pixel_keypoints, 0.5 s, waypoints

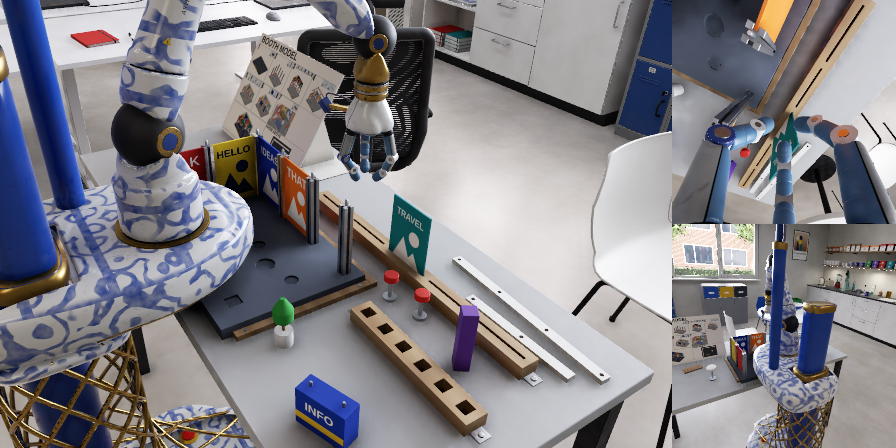R 57 -101 1153, -3 84 54, 84 -27 47, 27, tips 0 -22 147, 19 11 146, -19 11 147. Base. Camera 735, 2 -84 -54

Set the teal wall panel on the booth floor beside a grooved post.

R584368475566463475589452478t500500500i500499500m500500500 B500500500
